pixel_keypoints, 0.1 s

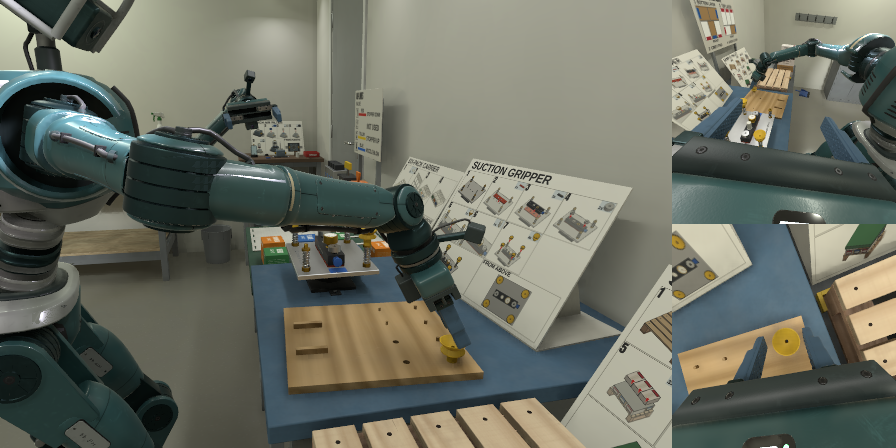R 178 157 663, 46 85 25, 6 26 -96, 50. L -201 -255 1090, 30 45 -84, -95 20 -23, 110. Base. Camera 386, 1 -97 -26

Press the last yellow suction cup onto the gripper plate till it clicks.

R583572507 B500500500
